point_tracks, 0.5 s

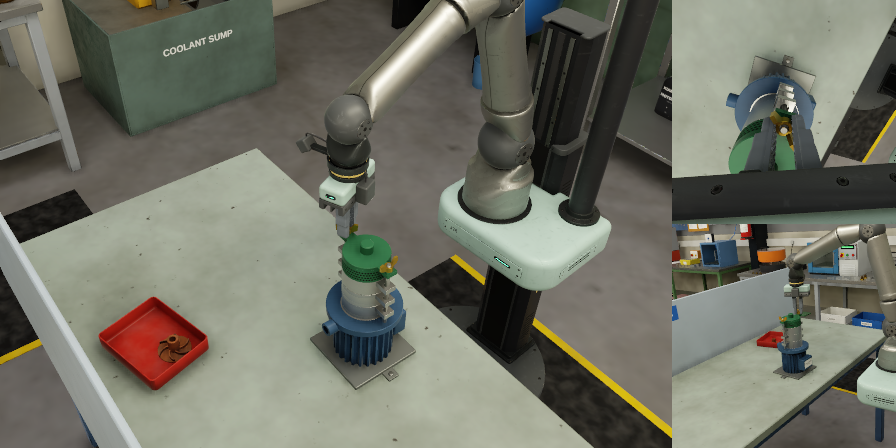R 19 4 1264, -1 75 66, 50 -57 65, 15. Base. Camera 1117, 1 -75 -66
0: (346.8, 171.4, 1.184)
1: (340.9, 231.1, 1.252)
2: (350.5, 219.9, 1.275)
base: (0.000, 0.000, 0.000)

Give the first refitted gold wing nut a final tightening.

0: (346.9, 166.6, 1.177)
1: (338.5, 229.8, 1.240)
2: (353.0, 212.8, 1.274)
